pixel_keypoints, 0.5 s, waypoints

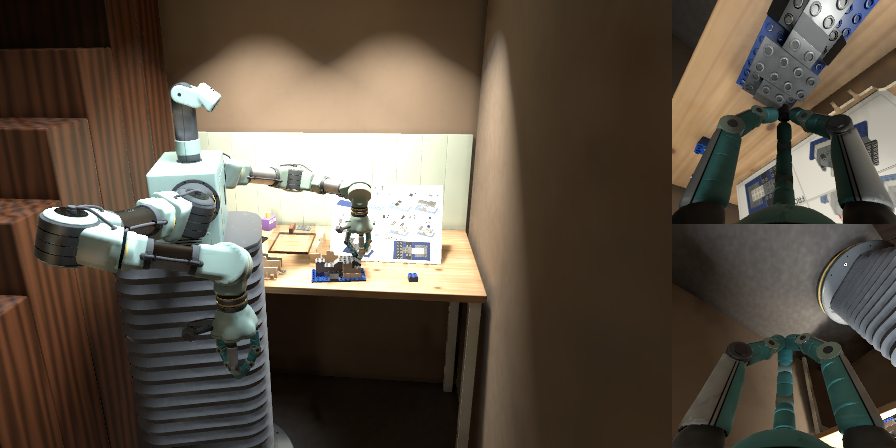R -198 299 1055, 2 94 34, -1 -34 94, 0, tips 0 -6 146, 7 5 146, -6 5 146. L 83 108 1854, 1 94 34, -92 -13 38, 11, tips 0 15 146, 13 -8 147, -8 -4 144. Base. Camera 810, -1 -94 -34

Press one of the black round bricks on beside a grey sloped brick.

R398640500402721500404712500t500504499i495499498m504497497 L521497500519543499524544501t500494497i495507497m500501500 B500500500
